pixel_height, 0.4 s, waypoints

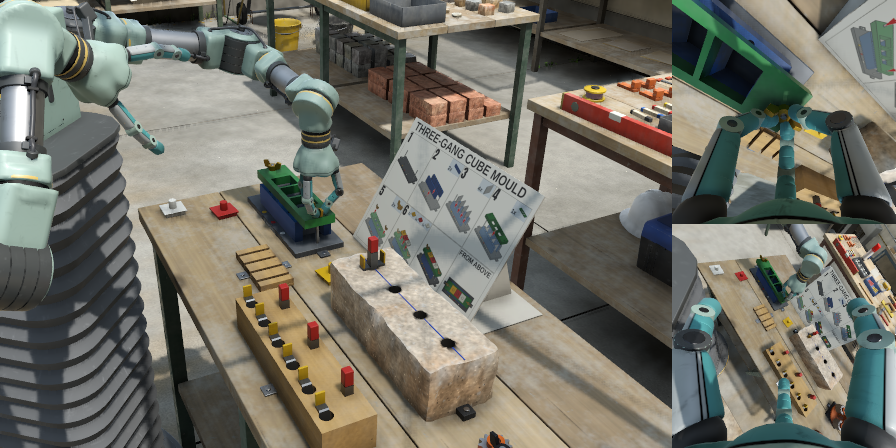R -280 364 1041, 38 58 72, 89 -2 -45, 142, tips 0 -82 147, 71 41 147, -71 41 147. L -38 730 1380, 0 100 0, 100 0 7, 11, tips 0 15 145, 6 -13 143, -12 -2 146. Base. Camera 831, 0 49 87, 100 0 0

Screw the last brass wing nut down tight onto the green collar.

R146096466 L316207100499507500519t498471481i483536476m541509467 B500500500
